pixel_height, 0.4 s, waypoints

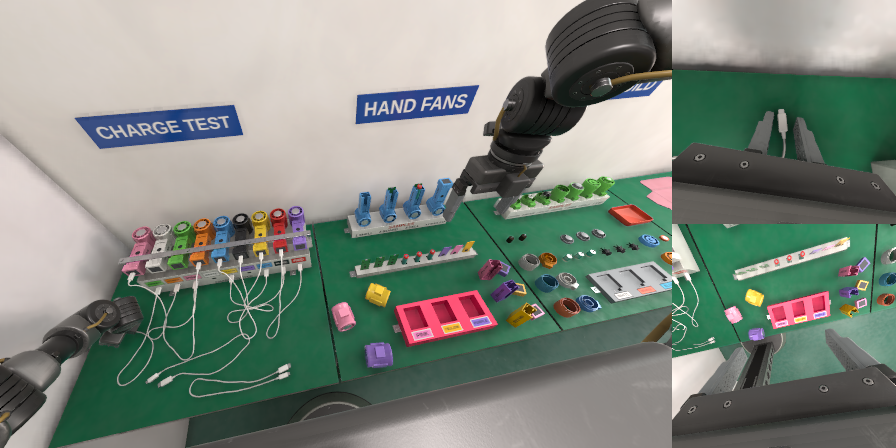R 286 359 346, 0 100 0, 98 0 18, 110. L -698 818 246, -61 79 2, 3 0 100, 29. Base. Camera 838, 0 76 65, 100 0 0

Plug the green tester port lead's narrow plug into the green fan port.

R476210479 L118331017500502500471 B500500500
